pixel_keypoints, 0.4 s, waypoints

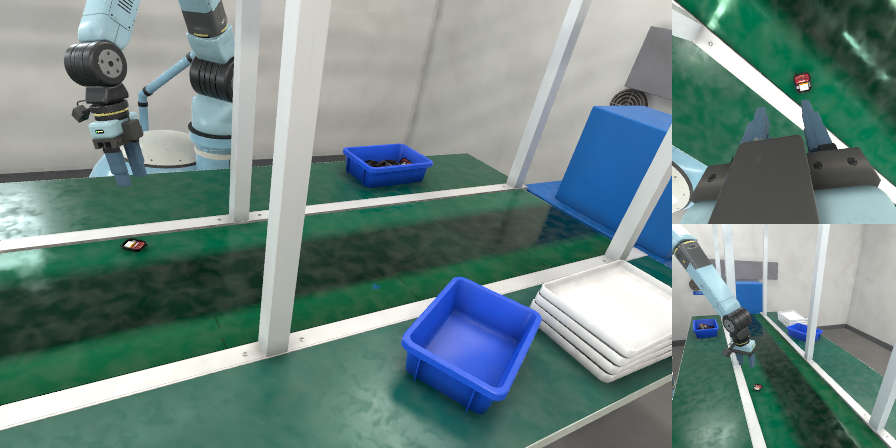R -430 -102 970, 10 89 44, -20 45 -87, 45. Camera 591, 14 -86 -49

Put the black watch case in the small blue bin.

R293438513306502520289527515
